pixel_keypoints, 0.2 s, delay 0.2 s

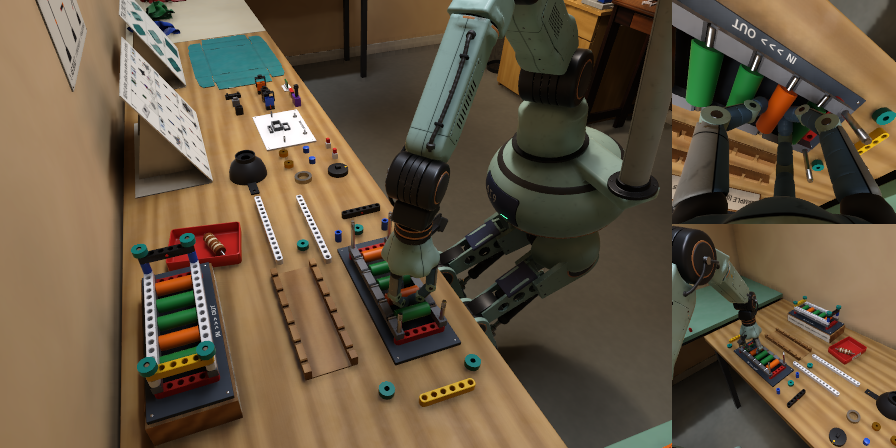R 126 131 854, 3 77 63, 32 59 -74, 13, tips 0 -28 147, 6 5 146, -6 5 146. Base. Camera 683, -3 -77 -64

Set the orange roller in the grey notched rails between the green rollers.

R574532501566599497571613506t500507497i505501497m494501498 B500500500
